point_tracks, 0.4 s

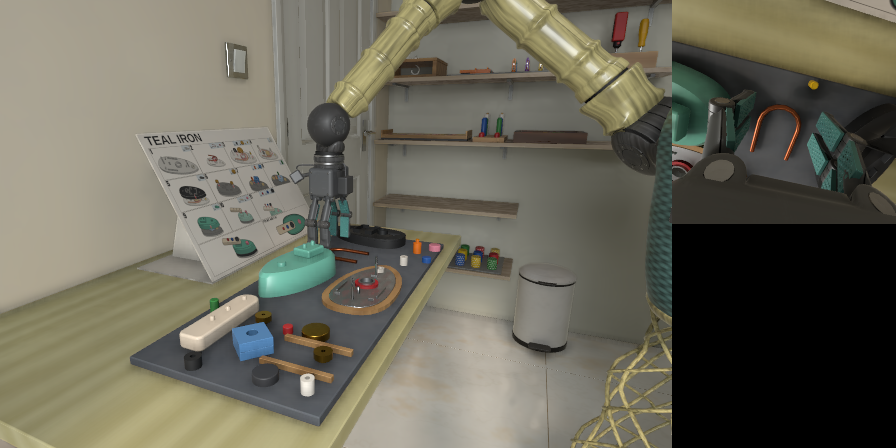R -14 24 909, 0 97 25, 47 -22 85, 77. Camera 306, 0 -97 -25
0: (328.2, 178.6, 0.879)
1: (317.2, 239.8, 0.867)
2: (339.0, 228.8, 0.950)

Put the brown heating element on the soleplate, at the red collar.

0: (328.2, 183.5, 0.881)
1: (317.1, 244.6, 0.870)
2: (339.0, 233.0, 0.953)
